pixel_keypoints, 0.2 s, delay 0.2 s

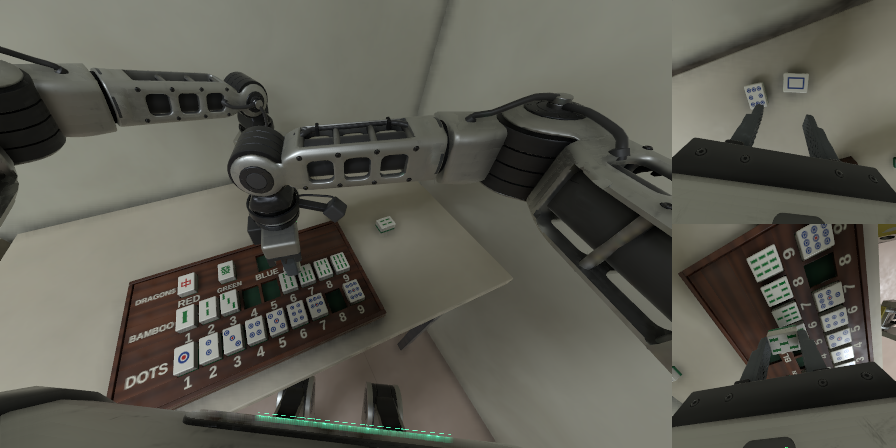R -83 64 414, 0 64 77, 21 75 -63, 39. L -160 -127 587, 2 52 86, 99 13 -11, 56. Base. Head 5 50. Camera 440, 0 -64 -77

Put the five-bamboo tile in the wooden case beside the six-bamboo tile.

R409522475427563473432598489 L439366580462420576436420561 B500500500 E500499
